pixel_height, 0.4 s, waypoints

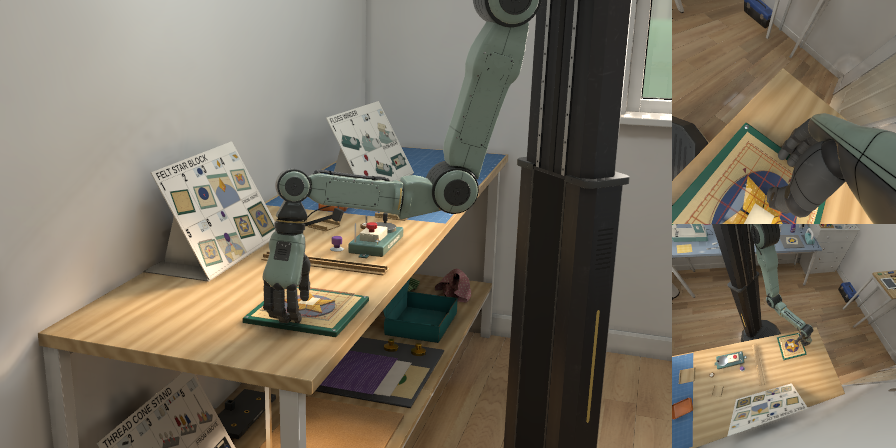R -80 701 1729, 14 91 38, -33 40 -85, 46, tips 19 24 149, 28 88 150, 5 89 150, -16 89 146. Base. Camera 746, 0 29 96, 100 0 0

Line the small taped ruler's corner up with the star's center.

R298297060499500500501t500500500r500500500 B500500500
